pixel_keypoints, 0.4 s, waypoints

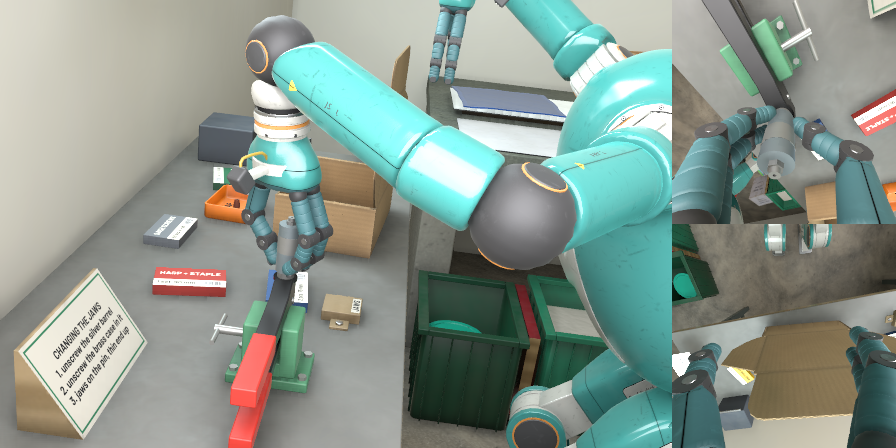R 178 -252 1280, -10 93 35, -23 32 -92, 126, tips 0 -75 146, 12 74 147, -12 74 147. L -59 37 915, -1 91 41, -80 -25 54, 16, tips 0 16 145, 12 -16 146, -12 -19 147. Base. Camera 480, 10 -93 -35

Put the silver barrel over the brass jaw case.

R621151500 L447406505441549500455556509t500487495i500514494m500511498 B500500500
